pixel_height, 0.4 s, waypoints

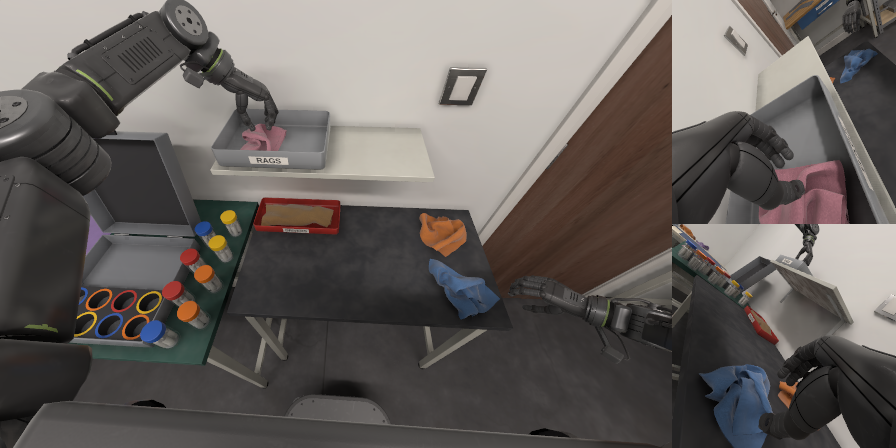R 461 602 241, -40 87 30, -69 -50 52, 40, tips 13 13 105, 17 66 105, 3 66 105, -11 66 102, -23 68 92. L -174 301 534, -3 100 0, -96 -3 -29, 23, tips 13 -22 104, 18 -57 105, 3 -57 105, -11 -57 102, -23 -59 92. Base. Camera 709, 0 78 63, 100 0 0

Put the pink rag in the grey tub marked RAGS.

R520299106500500500499t500500500i500500500m500500500r500500500l500500500 L268137381494500519503t500502500i500500500m500499500r500498500l500500500 B500500500
